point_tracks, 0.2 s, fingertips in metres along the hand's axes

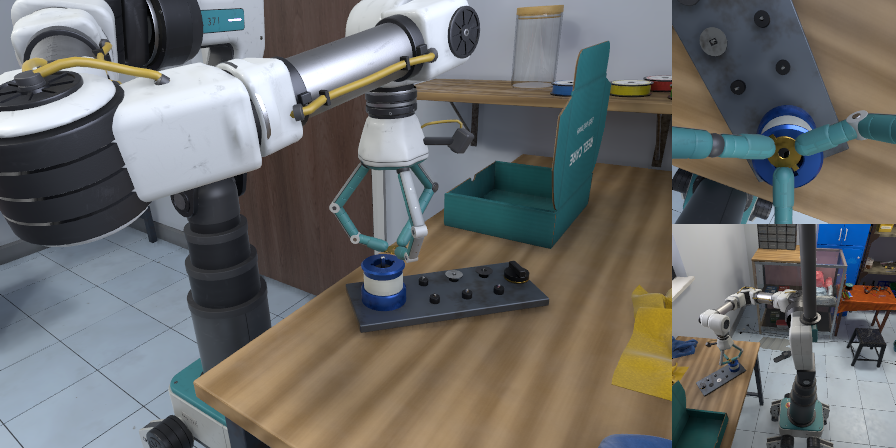R 80 55 652, 7 91 40, -70 33 -63, 17, tips 0 -14 166, 14 7 167, -13 7 167. Camera 379, -6 -92 -39
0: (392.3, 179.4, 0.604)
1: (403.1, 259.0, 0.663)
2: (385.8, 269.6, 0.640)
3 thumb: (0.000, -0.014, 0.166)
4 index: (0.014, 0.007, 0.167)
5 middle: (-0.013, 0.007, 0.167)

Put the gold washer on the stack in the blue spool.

0: (378.9, 180.1, 0.605)
1: (387.5, 261.5, 0.660)
2: (375.4, 267.4, 0.647)
3 thumb: (0.000, -0.013, 0.166)
4 index: (0.010, 0.006, 0.165)
5 middle: (-0.010, 0.006, 0.165)
